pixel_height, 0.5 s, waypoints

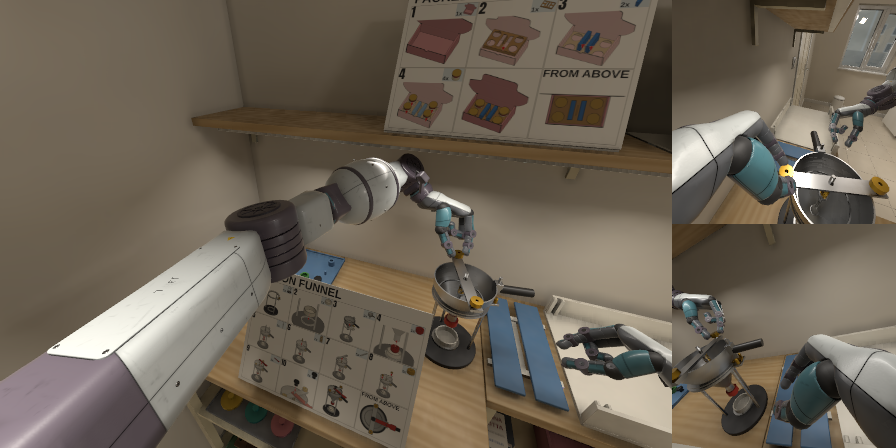R 492 521 330, -68 65 34, 46 0 89, 10, tips 21 37 153, 23 80 154, 8 54 93. L 327 427 566, 11 81 -58, -98 0 -18, 10, tips 23 -36 154, 23 -77 155, 9 -56 78. Base. Camera 696, 0 52 85, 100 0 0

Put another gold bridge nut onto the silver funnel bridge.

R570353175500501499501t500500500i500500500m500500500 L458248270500499500506t500505500i499495500m500500501 B500500500
